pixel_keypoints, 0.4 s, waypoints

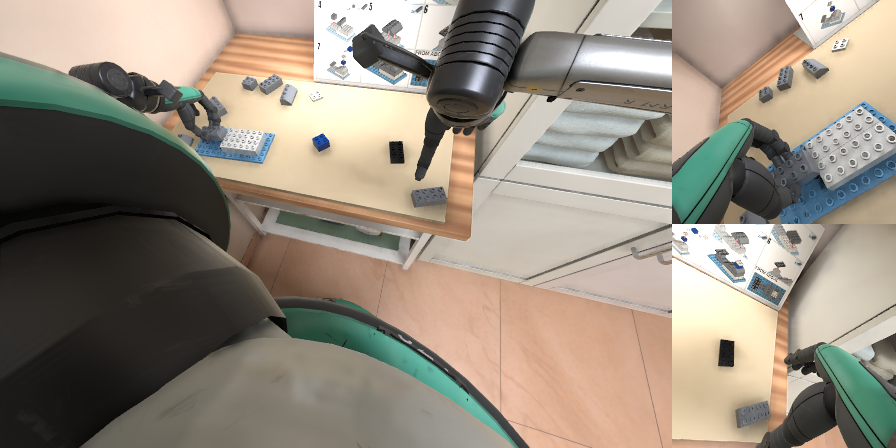R 163 -123 389, 8 44 90, 56 -76 33, 96, tips 15 -12 123, 21 106 124, 4 106 125, -13 107 122, -28 104 102. L -314 -235 602, 12 44 89, -25 88 -40, 25, tips 15 -25 124, 24 -65 125, 6 -65 125, -10 -43 56, -22 -42 51. Base. Camera 466, -8 -44 -90

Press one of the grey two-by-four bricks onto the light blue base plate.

R630274500 L347296507373368513378356504t504460483i497520493m499519491r500501500l501500501
